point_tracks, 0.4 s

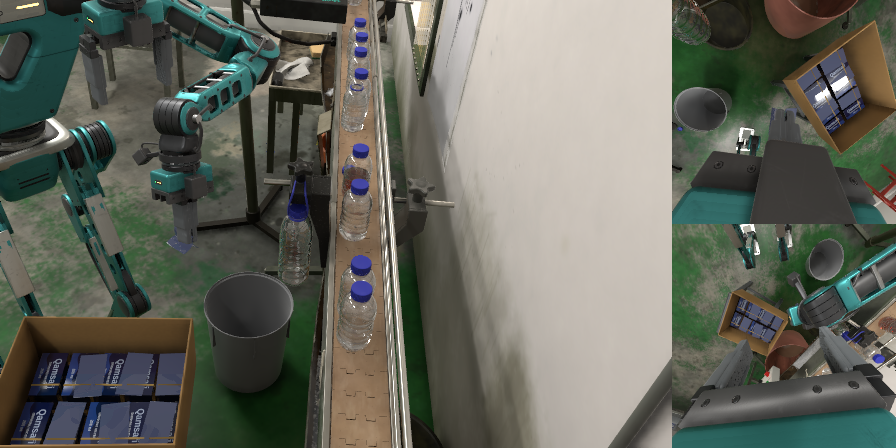R -299 -206 920, -10 76 64, 72 -39 57, 94. L -262 19 1102, 0 94 35, -63 27 -73, 2. Camera 1535, 10 -76 -64
0: (121.6, 2.5, 0.843)
1: (95.2, 93.7, 0.887)
2: (165.5, 73.1, 0.953)
10: (180.5, 168.0, 1.060)
11: (181.2, 235.7, 1.094)
12: (191.2, 232.2, 1.110)

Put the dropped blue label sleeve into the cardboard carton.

0: (121.5, 2.3, 0.843)
1: (95.2, 93.6, 0.887)
2: (165.5, 72.9, 0.953)
10: (144.2, 204.0, 1.011)
11: (139.7, 274.7, 1.038)
12: (152.6, 271.7, 1.054)
